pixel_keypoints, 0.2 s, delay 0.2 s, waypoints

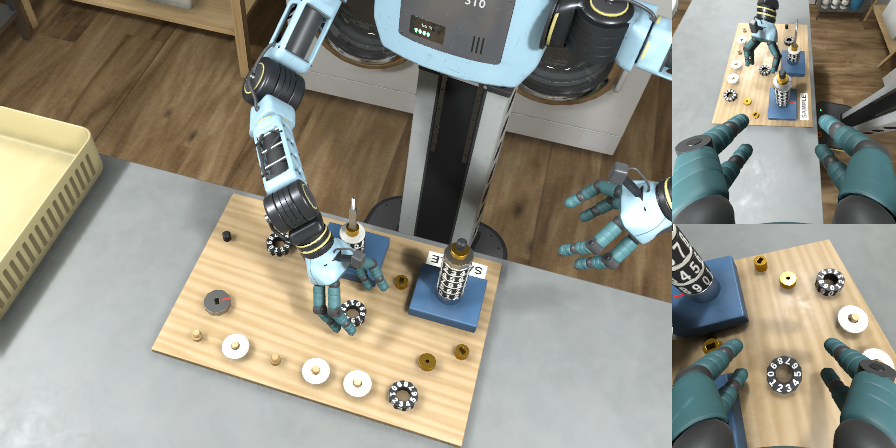R 39 138 1203, 49 75 44, -56 66 -49, 84, tips 19 -51 131, 19 50 131, -19 50 131, -19 -50 131. L 351 11 1023, -63 30 72, 28 -77 57, 72, tips 19 44 131, 19 -44 131, -19 -44 131, -19 44 131. Camera 1111, 0 -59 -81

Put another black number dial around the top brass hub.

R487548507533600501509648513t500515500i500486500m500486500r500513500 L819472499743474500737548500t500500500i500499500m500500500r500500500
